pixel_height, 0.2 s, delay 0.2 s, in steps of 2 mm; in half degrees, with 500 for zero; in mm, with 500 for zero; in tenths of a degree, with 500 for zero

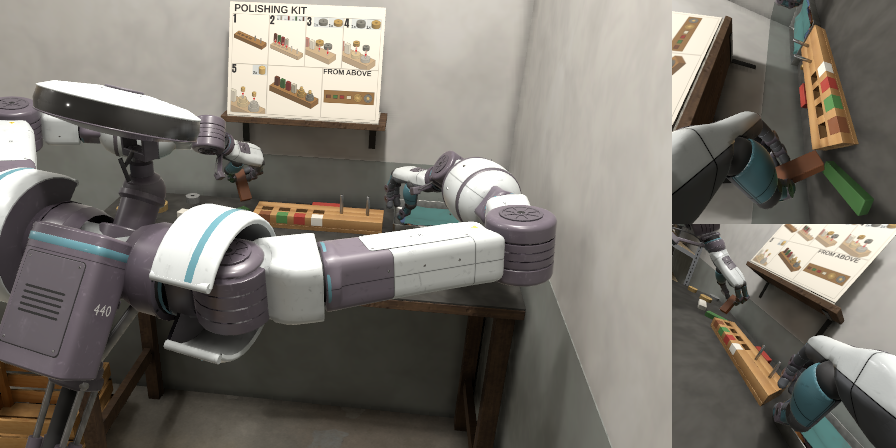R 181 673 1544, -18 93 33, -44 -38 82, 25, tips 21 35 153, 30 80 155, 5 81 154. L -254 653 1697, -27 75 60, -88 6 -46, 25, tips 21 -35 153, 29 -80 154, 6 -81 154. Base. Camera 1582, 1 43 91, 100 -3 0

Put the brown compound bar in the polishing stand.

R396207454t500500500m501501500 L246175467517517507485t501483496i500512496m500506498 B500500500
